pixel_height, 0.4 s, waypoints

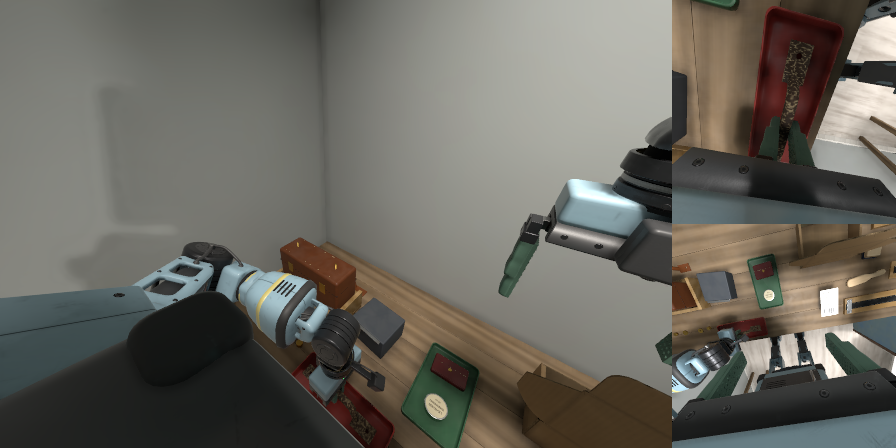R 244 190 147, 0 100 0, 78 0 -62, 110. L 1 590 242, 0 100 -1, -66 -1 -75, 13. Base. Camera 658, 0 51 86, 100 0 0

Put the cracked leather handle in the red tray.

R579311469 L335396046500500500487 B500500500
